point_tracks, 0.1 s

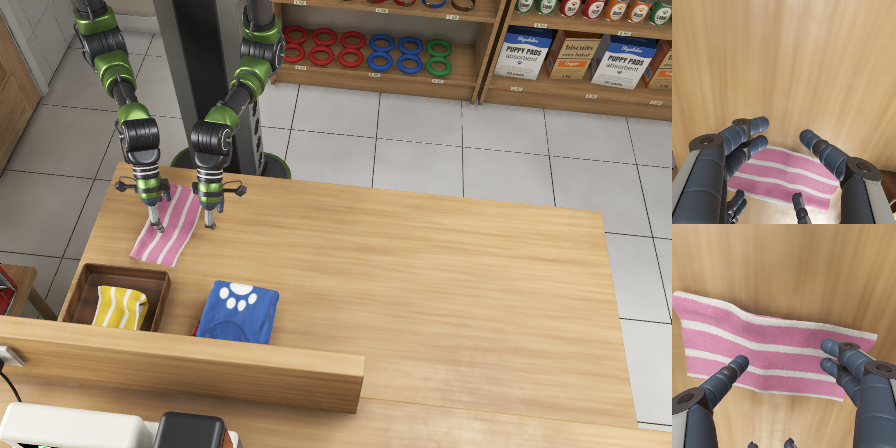R -450 -30 1584, 0 54 84, -8 -84 53, 78, tips 0 -48 146, 12 48 147, -12 47 147. L -311 -20 1564, -9 54 84, -5 84 -54, 33, tips 0 26 146, 12 -25 147, -12 -25 147. Base. Camera 1356, 4 -56 -83
0: (148.6, 183.9, 1.482)
1: (159.3, 227.4, 1.557)
2: (162.0, 195.8, 1.610)
3: (0.000, -0.048, 0.146)
4: (0.012, 0.048, 0.147)
5: (-0.012, 0.047, 0.147)
10: (209.3, 187.5, 1.463)
11: (211.5, 223.9, 1.549)
12: (214.8, 206.5, 1.578)
13: (0.000, 0.026, 0.146)
14: (0.012, -0.025, 0.147)
15: (-0.012, -0.025, 0.147)
base: (0.000, 0.000, 0.000)

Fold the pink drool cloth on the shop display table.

0: (144.1, 183.9, 1.483)
1: (154.7, 225.9, 1.560)
2: (160.3, 197.2, 1.608)
3: (0.000, -0.043, 0.146)
4: (0.012, 0.043, 0.147)
5: (-0.012, 0.042, 0.147)
10: (200.9, 188.9, 1.466)
11: (201.9, 224.7, 1.552)
12: (206.6, 207.4, 1.581)
13: (0.000, 0.025, 0.146)
14: (0.012, -0.024, 0.147)
